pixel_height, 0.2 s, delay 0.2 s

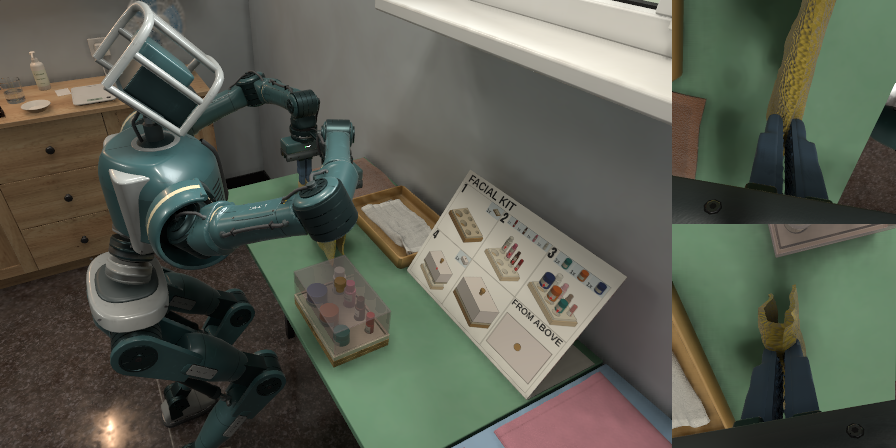R 5 646 927, -1 100 0, -89 -1 -46, 4. L -78 648 1097, -1 100 1, -89 -1 -45, 4. Base. Camera 823, 0 59 81, 100 -1 0

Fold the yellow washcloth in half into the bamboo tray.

R335214177500500500498 L304177176500500500498 B500500500
